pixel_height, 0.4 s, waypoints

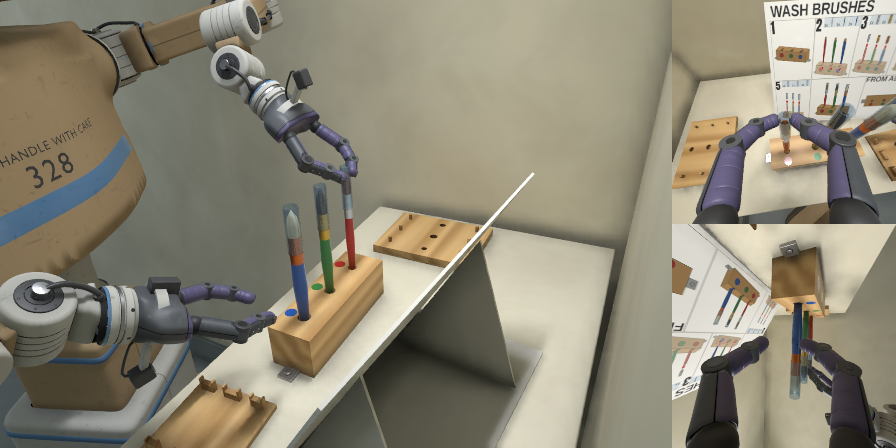R -130 372 496, 75 41 53, -58 0 82, 36, tips 0 -26 146, 0 26 147. L -8 277 686, 66 56 -49, -60 0 -80, 10, tips 0 14 145, 0 -12 146. Base. Camera 509, -3 47 88, 100 7 0

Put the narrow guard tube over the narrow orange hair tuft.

R253307137t500500500i500500500 L343169234500500500490t500497499i500505499
